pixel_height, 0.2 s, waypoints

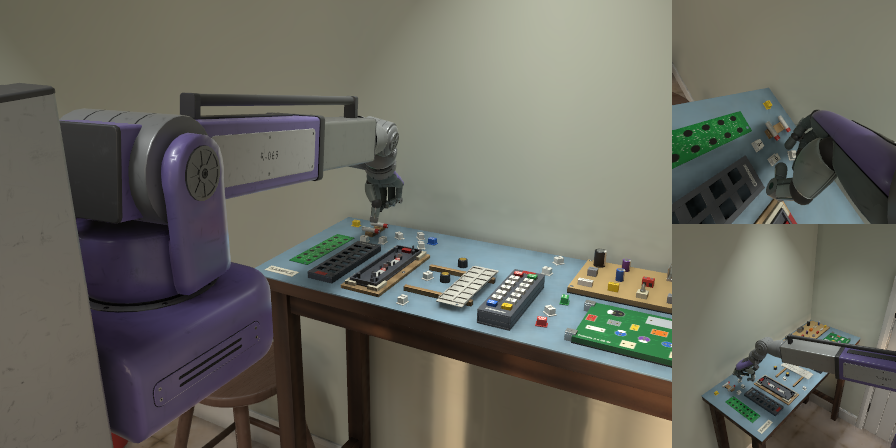R 73 500 1413, -1 100 -6, 18 6 98, 8, tips 17 29 104, 18 67 105, 6 36 87, -9 31 78, -19 32 71. Base. Camera 559, -1 34 94, 100 3 0

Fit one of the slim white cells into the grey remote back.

R375218054500518500499t500499500i500498499m500500500r500500500l501500500 B500500500
